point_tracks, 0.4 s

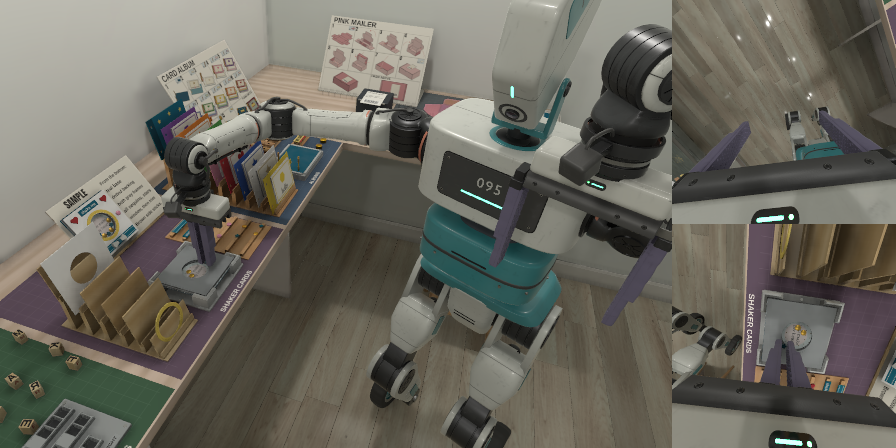R -287 75 1009, -3 78 62, -95 -22 23, 10. L 261 70 550, -4 78 62, -76 -43 49, 128. Base. Camera 1603, 4 -78 -62
0: (197.2, 213.8, 0.934)
1: (211.6, 258.4, 1.005)
2: (199.9, 255.2, 1.012)
10: (589.7, 199.8, 0.476)
11: (494.2, 252.4, 0.587)
12: (615.8, 313.1, 0.514)
base: (0.000, 0.000, 0.000)

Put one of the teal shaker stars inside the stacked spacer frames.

0: (188.1, 225.0, 0.925)
1: (202.5, 269.1, 0.996)
2: (191.3, 266.0, 1.002)
10: (589.6, 200.0, 0.476)
11: (494.1, 252.4, 0.587)
12: (615.7, 313.2, 0.514)
